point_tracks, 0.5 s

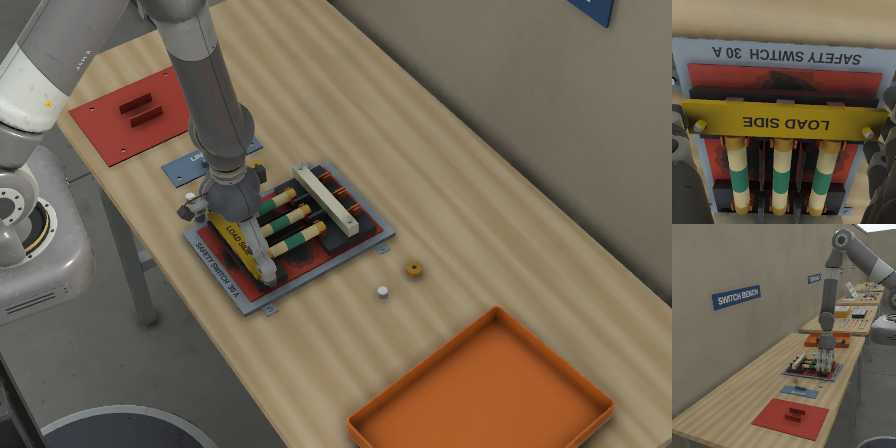R -171 29 1810, 3 65 76, -56 -62 56, 152, tips 0 -100 171, 30 97 174, 0 102 172, -30 96 174. Base. Camera 2293, -4 -66 -75
0: (231.6, 194.2, 1.719)
1: (264.1, 270.5, 1.762)
2: (215.5, 210.0, 1.858)
3: (0.000, -0.100, 0.171)
4: (0.030, 0.097, 0.174)
5: (0.000, 0.102, 0.172)
6: (-0.030, 0.096, 0.174)
base: (0.000, 0.000, 0.000)

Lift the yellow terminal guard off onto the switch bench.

0: (231.7, 192.9, 1.715)
1: (264.2, 269.4, 1.758)
2: (215.5, 208.9, 1.854)
3: (0.000, -0.087, 0.177)
4: (0.030, 0.094, 0.175)
5: (0.000, 0.091, 0.176)
6: (-0.030, 0.093, 0.175)
